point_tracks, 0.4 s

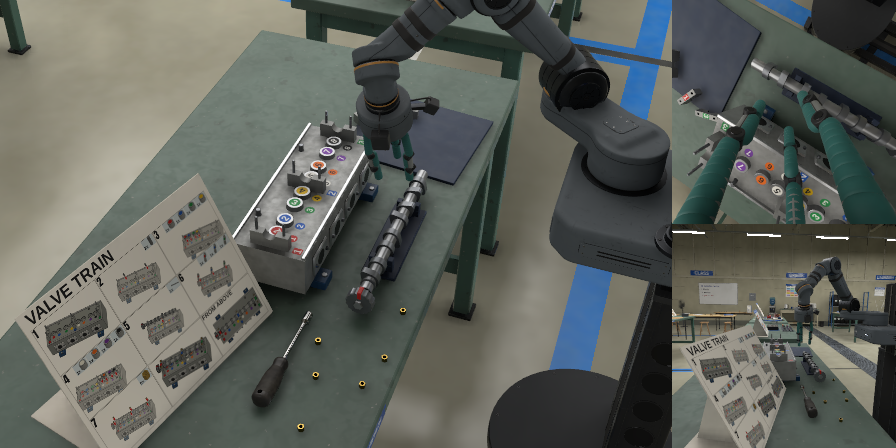R 117 -114 1930, 16 55 82, 76 46 -45, 56. Base. Camera 1320, 1 -75 -66
0: (386.7, 127.6, 1.831)
1: (378.8, 157.5, 1.947)
2: (408.9, 173.9, 1.912)
base: (0.000, 0.000, 0.000)

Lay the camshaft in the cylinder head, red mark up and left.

0: (386.0, 129.1, 1.828)
1: (378.2, 158.6, 1.944)
2: (408.4, 175.0, 1.910)
base: (-0.001, 0.082, -0.003)
